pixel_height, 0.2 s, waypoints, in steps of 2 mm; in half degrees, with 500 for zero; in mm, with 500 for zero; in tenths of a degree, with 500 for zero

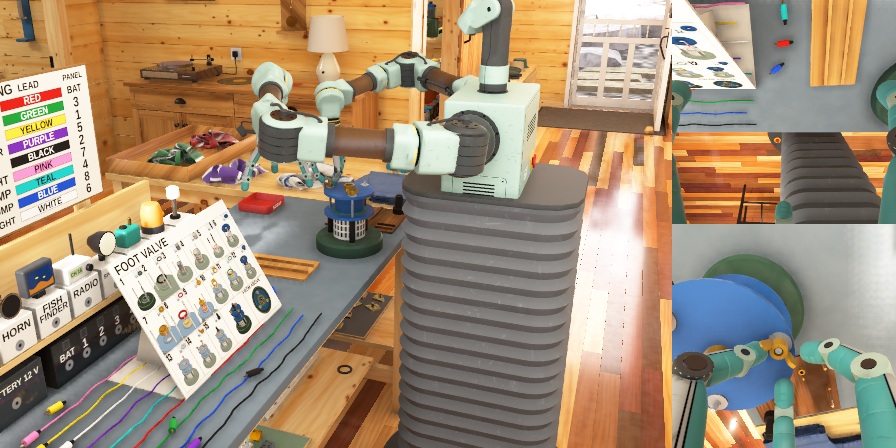R -23 620 1963, 0 100 0, -37 0 93, 33, tips 0 -24 146, 21 12 146, -21 12 146. L -152 518 1632, 0 100 0, -13 0 99, 142, tips 0 88 144, 76 -44 143, -76 -44 143. Base. Camera 1601, 0 36 93, 100 1 0

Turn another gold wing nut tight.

R331178490500569500503t500498501i500500500m500500500 L275179542i500500500m500500500 B500500500
